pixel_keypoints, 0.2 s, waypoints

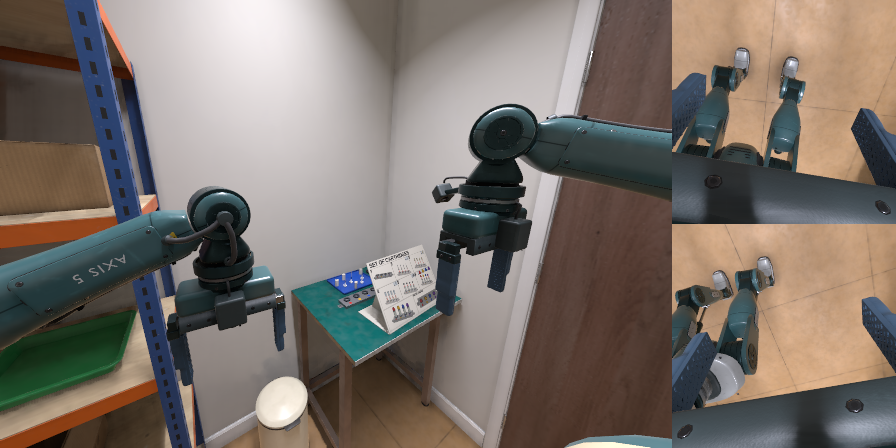R 196 97 320, 0 97 24, 88 -11 46, 110. L -142 188 322, 0 97 24, 88 -11 46, 110. Base. Camera 667, 0 -97 -24

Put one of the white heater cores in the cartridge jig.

R648476501 L391580501 B505481509
